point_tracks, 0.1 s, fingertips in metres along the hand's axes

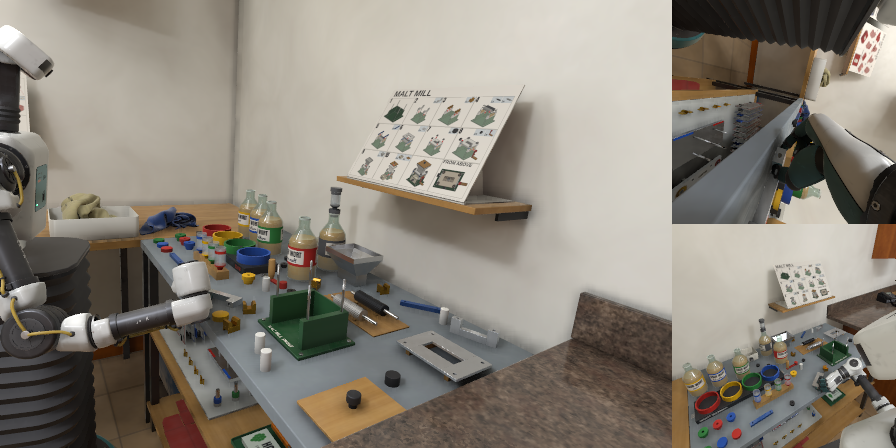R -359 189 1132, 30 37 88, -91 -16 39, 9, tips 15 29 124, 15 62 125, 6 44 71, -10 40 62, -21 39 56. Base. Camera 471, 8 -97 -22
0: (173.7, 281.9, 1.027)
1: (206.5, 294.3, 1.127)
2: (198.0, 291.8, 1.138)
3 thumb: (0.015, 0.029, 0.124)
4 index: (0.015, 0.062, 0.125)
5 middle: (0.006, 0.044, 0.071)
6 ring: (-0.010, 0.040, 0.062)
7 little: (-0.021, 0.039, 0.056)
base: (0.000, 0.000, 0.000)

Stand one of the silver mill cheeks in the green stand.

0: (173.4, 281.3, 1.028)
1: (204.9, 293.7, 1.129)
2: (199.1, 292.0, 1.137)
3 thumb: (0.017, 0.053, 0.116)
4 index: (0.019, 0.039, 0.116)
5 middle: (0.006, 0.044, 0.068)
6 ring: (-0.010, 0.040, 0.059)
7 little: (-0.020, 0.039, 0.054)
